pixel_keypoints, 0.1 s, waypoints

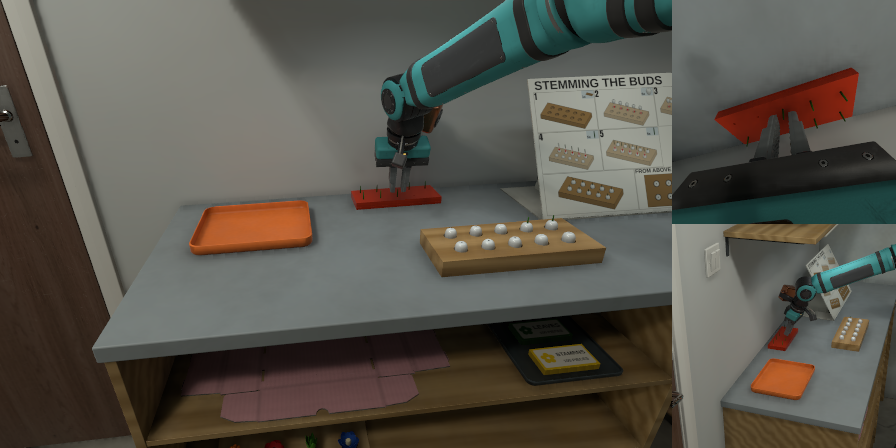R 143 -88 918, 3 70 71, -100 3 1, 14. Camera 1155, -3 -90 -43

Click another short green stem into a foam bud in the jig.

R565378502568443502553444502
